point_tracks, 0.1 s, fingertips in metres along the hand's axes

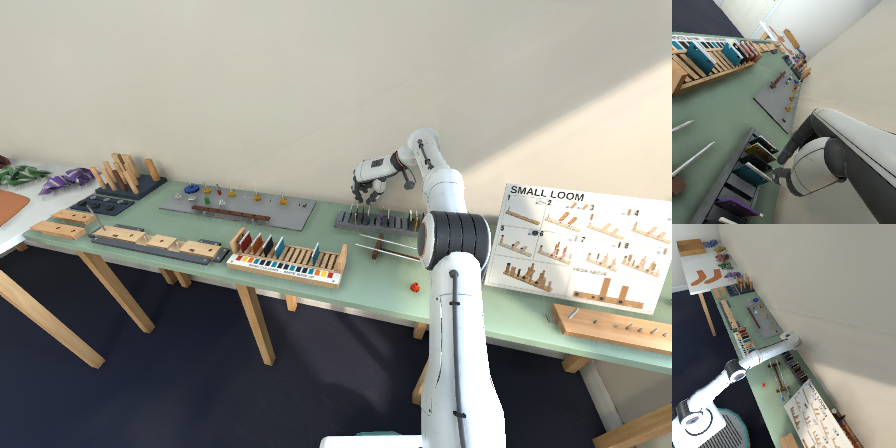R 106 -90 986, -5 58 81, -96 -24 11, 0, tips 21 51 177, 23 81 178, 9 62 106, -14 57 94, -30 55 84. Camera 643, 0 -78 -62
0: (368.8, 174.9, 0.888)
1: (366.4, 199.2, 0.985)
2: (361.1, 197.9, 0.987)
3 thumb: (0.021, 0.051, 0.177)
4 index: (0.023, 0.081, 0.178)
5 middle: (0.009, 0.062, 0.106)
6 ring: (-0.014, 0.057, 0.094)
7 little: (-0.030, 0.055, 0.084)

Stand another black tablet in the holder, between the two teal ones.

0: (368.6, 174.9, 0.888)
1: (366.2, 199.2, 0.985)
2: (360.9, 197.9, 0.987)
3 thumb: (0.021, 0.056, 0.175)
4 index: (0.023, 0.078, 0.177)
5 middle: (0.009, 0.062, 0.105)
7 little: (-0.031, 0.056, 0.084)
